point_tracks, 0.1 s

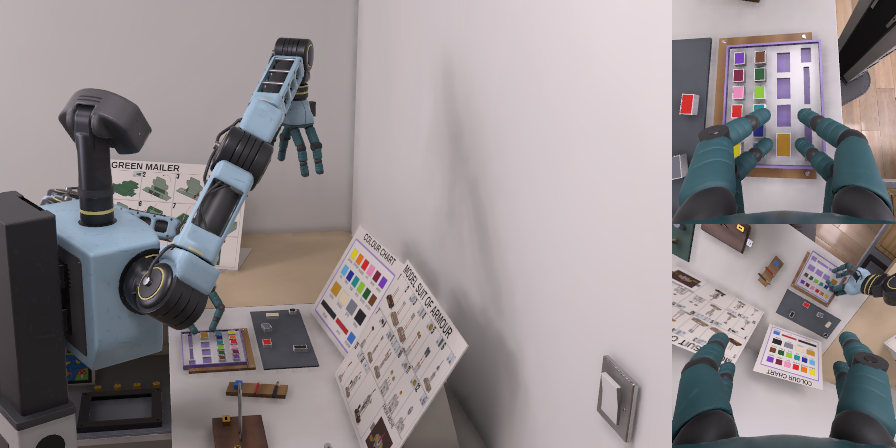R -89 -127 1899, -2 95 31, -63 -25 74, 112, tips 19 -66 131, 19 66 131, -19 66 131, -19 -66 131. L -307 238 2123, 14 97 -19, -98 11 -15, 27, tips 19 22 131, 19 -22 131, -19 -20 130, -19 21 131. Base. Camera 931, 2 -95 -31
0: (292.4, 103.9, 1.862)
1: (311.3, 168.2, 1.851)
2: (273.3, 155.2, 1.948)
3: (0.019, -0.066, 0.131)
4: (0.019, 0.066, 0.131)
5: (-0.019, 0.066, 0.131)
6: (-0.019, -0.066, 0.131)
10: (196.3, 275.0, 2.145)
11: (191.9, 327.4, 2.119)
12: (212.4, 324.8, 2.126)
13: (0.019, 0.022, 0.131)
14: (0.019, -0.022, 0.131)
15: (-0.019, -0.020, 0.130)
16: (-0.019, 0.021, 0.131)
base: (0.000, 0.000, 0.000)

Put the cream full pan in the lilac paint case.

0: (292.3, 103.9, 1.862)
1: (311.2, 168.2, 1.850)
2: (273.3, 155.2, 1.947)
10: (202.8, 263.3, 2.147)
11: (202.7, 315.7, 2.124)
12: (222.5, 311.9, 2.138)
14: (0.019, -0.021, 0.131)
15: (-0.019, -0.022, 0.131)
